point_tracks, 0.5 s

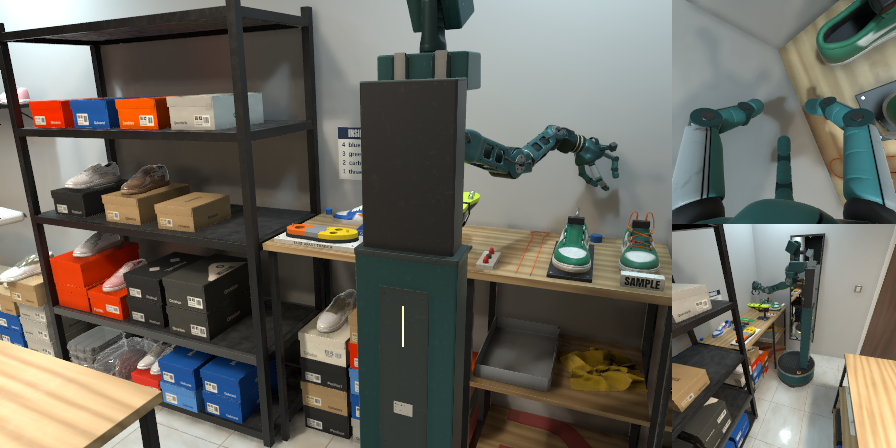R 883 -140 1684, 60 76 24, -80 59 13, 56, tips 0 -36 152, 32 18 152, -31 18 152. Base. Camera 559, -3 -96 -27
0: (586.3, 151.2, 1.656)
1: (614.0, 173.5, 1.679)
2: (593.9, 187.2, 1.689)
3: (0.000, -0.036, 0.152)
4: (0.032, 0.018, 0.152)
5: (-0.031, 0.018, 0.152)
base: (0.000, 0.000, 0.000)

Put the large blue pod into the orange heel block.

0: (584.9, 167.2, 1.670)
1: (612.5, 189.0, 1.694)
2: (592.4, 202.7, 1.704)
5: (-0.032, 0.018, 0.152)
